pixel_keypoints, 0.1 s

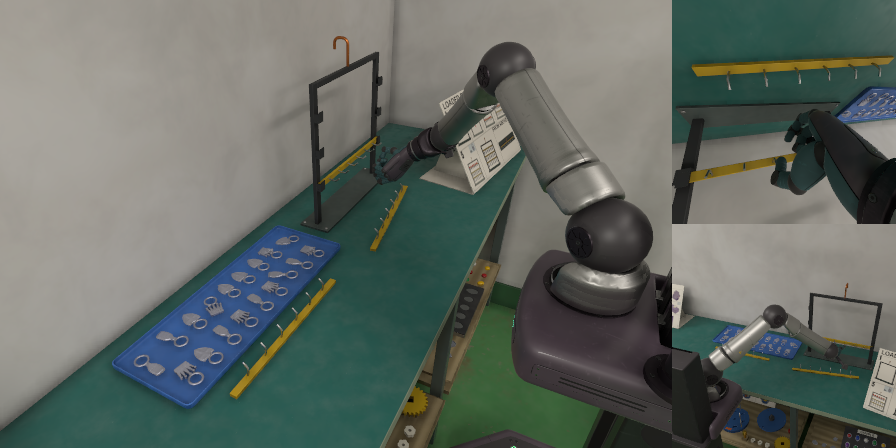R 119 -180 1375, -66 -30 69, -32 94 10, 14, tips 17 27 107, 17 68 108, 7 43 74, -10 40 67, -21 39 60. Base. Camera 1496, -1 -84 -54

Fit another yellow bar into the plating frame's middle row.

R570422486550403503542422499t501500500i500500500m500500500r500500500l500500500 B500500500
